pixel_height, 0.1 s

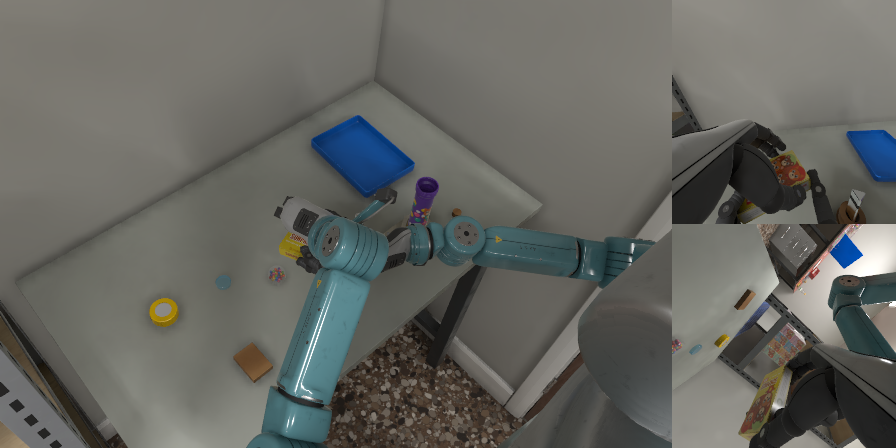R 22 767 559, -88 -1 47, -47 -8 -88, 84, tips 16 -7 125, 21 97 125, 4 87 125. L 18 760 586, 24 83 50, 89 3 -46, 56, tips 17 -20 124, 21 -96 125, 3 -85 128. Base. Camera 940, 5 79 61, 100 -6 0

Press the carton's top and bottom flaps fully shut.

R320239173500503500485t499511502i500489502m500500500 L316221180500500500485t499478495i500500500m501518497 B500500500
